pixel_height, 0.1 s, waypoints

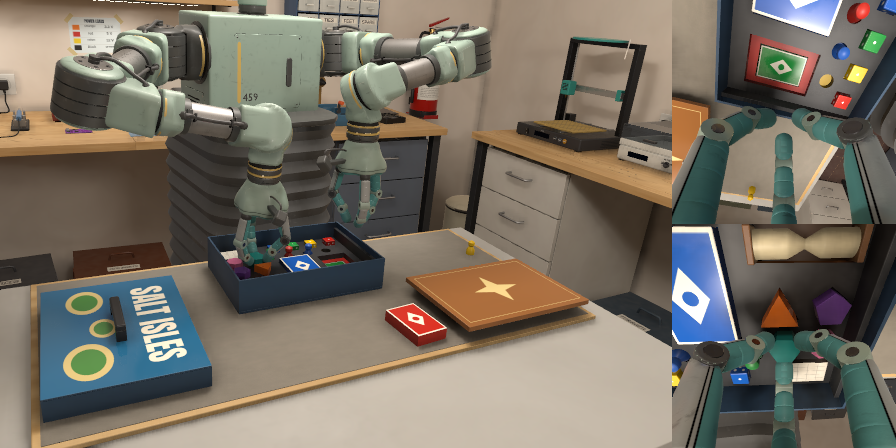R -119 443 977, -8 99 7, -99 -8 6, 22, tips 0 -18 147, 17 10 147, -16 10 147. L 62 377 1029, 0 100 -1, -95 0 31, 19, tips 0 17 147, 15 -8 147, -15 -9 146. Base. Camera 501, 2 36 93, 100 -6 0

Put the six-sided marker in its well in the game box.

R256254057500500500485t500505498i494497497m506496497 L355216124499500501499i500500500m501500500 B500500500
